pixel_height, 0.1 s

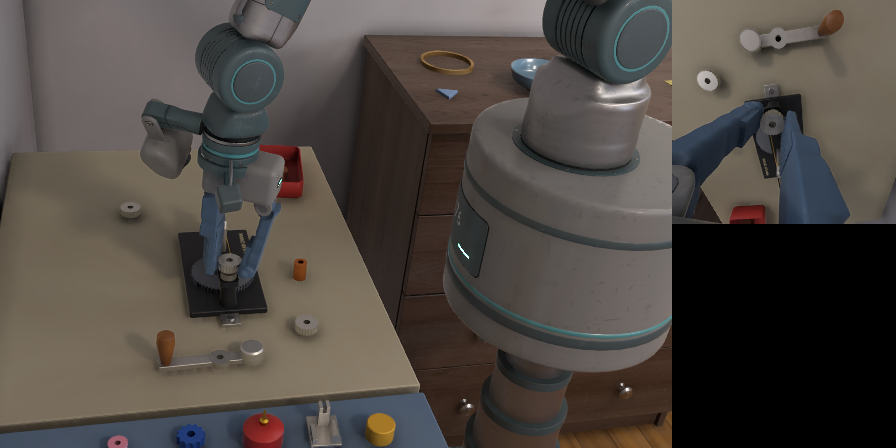R -85 581 839, -7 100 1, -98 -7 18, 27. Base. Camera 652, 5 52 85, 100 -10 0

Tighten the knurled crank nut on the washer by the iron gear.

R220257071501553500511 B500500500
